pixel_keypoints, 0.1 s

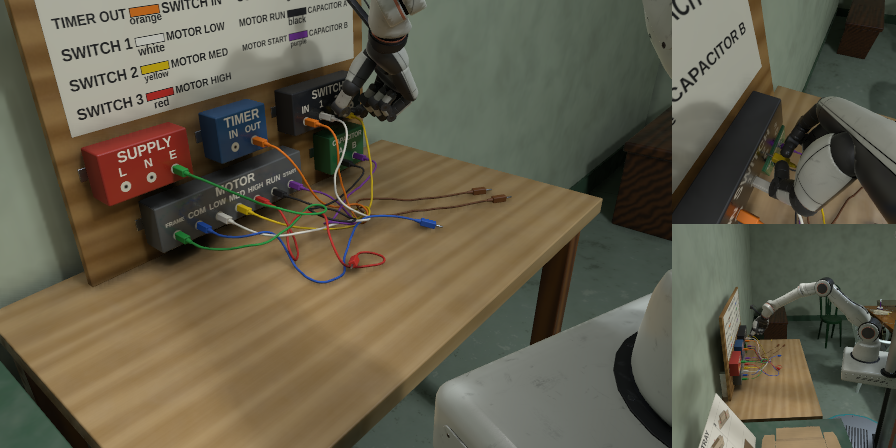R 22 -204 1093, -53 70 48, 59 -10 80, 0, tips 26 51 154, 26 79 156, 9 64 88, -14 62 79, -32 60 72. Base. Camera 497, -4 -88 -48

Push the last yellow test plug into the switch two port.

R544264500505340498513340503t502509496i502491495m500500500r500500500l501500500 B500500500
